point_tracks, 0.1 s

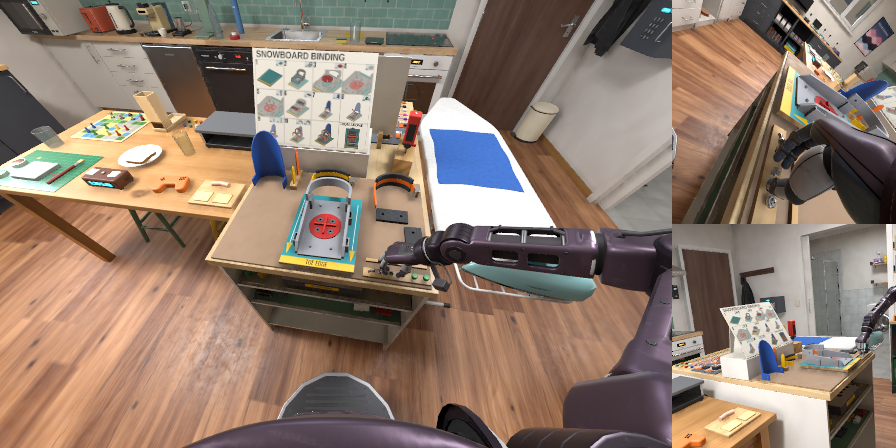R 150 128 595, 1 64 77, -90 -32 28, 18, tips 13 24 105, 20 54 105, 6 55 105, -8 34 55, -18 33 50. Base. Head 0 50. Camera 575, 0 -64 -77
0: (401.4, 246.0, 0.503)
1: (398.6, 274.1, 0.590)
2: (384.6, 268.6, 0.601)
3: (0.013, 0.024, 0.105)
4: (0.020, 0.054, 0.105)
5: (0.006, 0.055, 0.105)
6: (-0.008, 0.034, 0.055)
7: (-0.018, 0.033, 0.050)
base: (0.000, 0.000, 0.000)
head: (0.004, 0.878)

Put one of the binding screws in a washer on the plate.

0: (401.4, 246.2, 0.503)
1: (398.3, 274.1, 0.590)
2: (384.9, 268.9, 0.601)
3: (0.013, 0.027, 0.105)
4: (0.020, 0.052, 0.105)
5: (0.006, 0.052, 0.105)
